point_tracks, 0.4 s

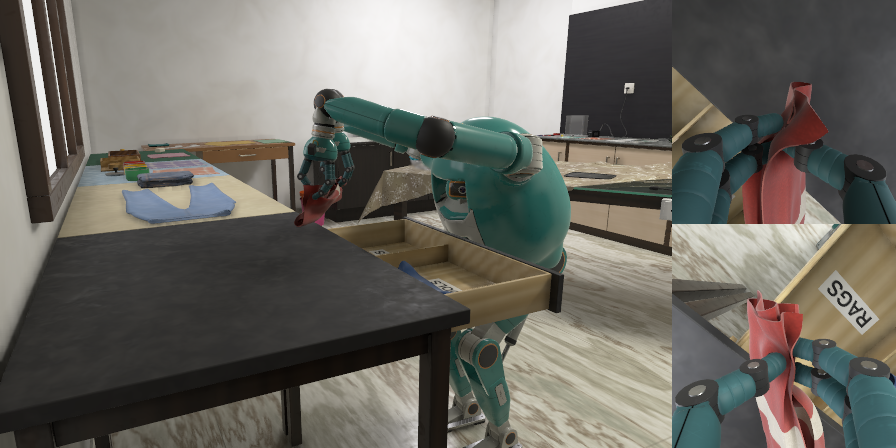R 5 -128 1512, 7 96 27, 94 3 -35, 0, tips 0 -7 141, 12 11 145, -12 10 145. L -58 -80 1322, -16 97 18, -93 -20 30, 0, tips 0 3 140, 12 -9 145, -12 -5 144. Base. Camera 1188, -2 -97 -24
0: (333.8, 140.5, 1.480)
1: (333.6, 180.6, 1.515)
2: (339.9, 180.5, 1.508)
3: (0.000, -0.007, 0.141)
4: (0.012, 0.011, 0.145)
5: (-0.012, 0.010, 0.145)
10: (319.9, 147.0, 1.301)
11: (309.6, 191.8, 1.325)
12: (316.6, 193.3, 1.319)
13: (0.000, 0.003, 0.140)
14: (0.012, -0.009, 0.145)
15: (-0.012, -0.005, 0.144)
base: (0.000, 0.000, 0.000)

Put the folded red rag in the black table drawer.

0: (354.7, 142.2, 1.500)
1: (355.8, 181.4, 1.539)
2: (361.4, 181.6, 1.527)
3: (0.000, 0.015, 0.128)
4: (0.012, -0.011, 0.135)
5: (-0.012, -0.011, 0.134)
10: (329.3, 148.8, 1.350)
11: (317.7, 191.6, 1.374)
12: (323.4, 193.2, 1.363)
13: (0.000, -0.017, 0.127)
14: (0.012, 0.014, 0.133)
15: (-0.012, 0.014, 0.133)
